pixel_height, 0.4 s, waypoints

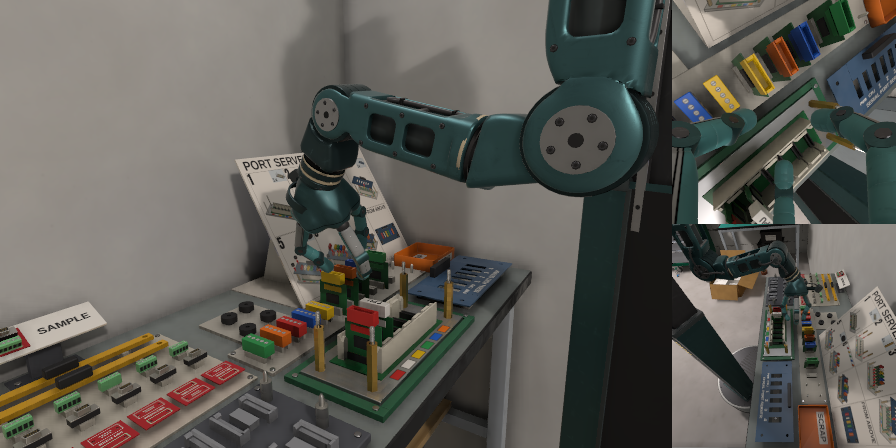R 15 202 646, 30 86 41, 95 -26 -16, 56, tips 0 -36 152, 31 18 152, -32 18 152. Base. Camera 320, -1 22 98, 100 3 0

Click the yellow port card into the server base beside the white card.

R335251113500500502499t500500500i500500500m500500500 B500500500
